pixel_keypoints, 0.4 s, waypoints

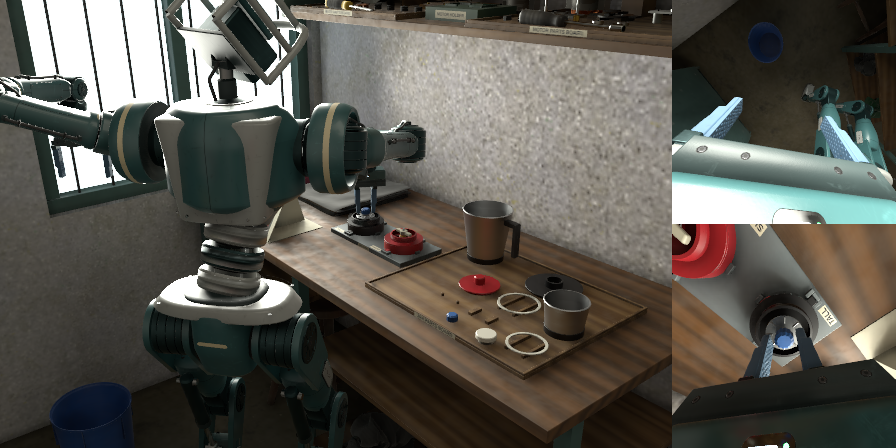R 87 -46 1966, 3 93 37, -99 6 -9, 33. L -629 -130 1683, 2 93 37, 100 0 -8, 110. Base. Camera 779, -3 -93 -38

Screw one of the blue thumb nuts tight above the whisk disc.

R528417500537474499520476501 B500500500
